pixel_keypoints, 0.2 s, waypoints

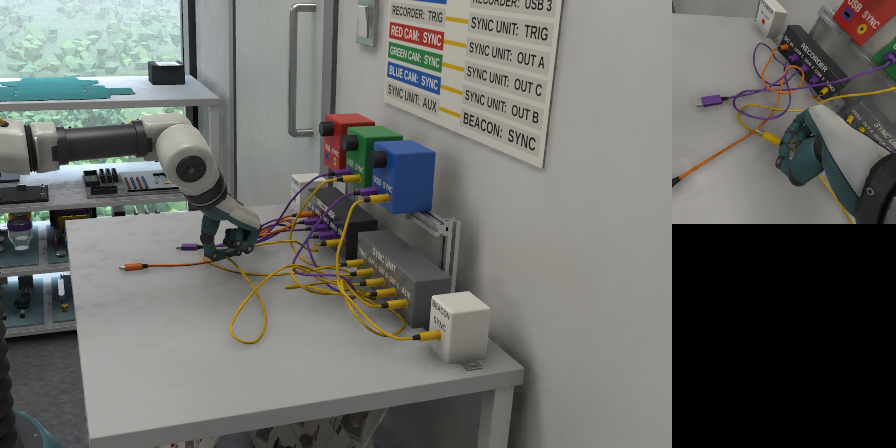R -183 61 1292, -16 92 36, 73 -14 67, 0, tips 17 40 105, 19 54 108, 6 45 63, -10 43 56, -22 42 51. Base. Camera 494, 3 -95 -31

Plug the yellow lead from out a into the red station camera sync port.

R400426504390529507400526506t502513493i502487492m500500500r500500500l501499500
